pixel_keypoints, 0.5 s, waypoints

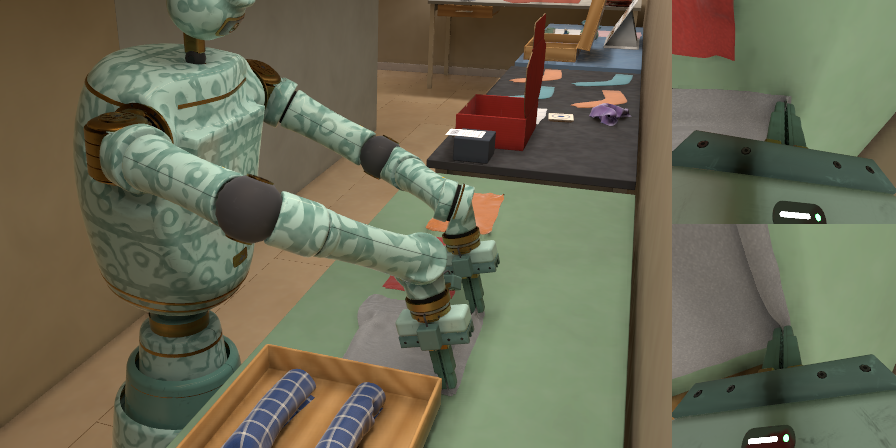R 180 250 1222, 26 93 27, 91 -13 -40, 2. L 269 155 1448, 25 93 26, 90 -12 -43, 2. Base. Camera 1512, 0 -93 -38

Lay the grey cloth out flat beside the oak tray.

R619638490610735498621738501 L646539491654628499633623501 B500500500
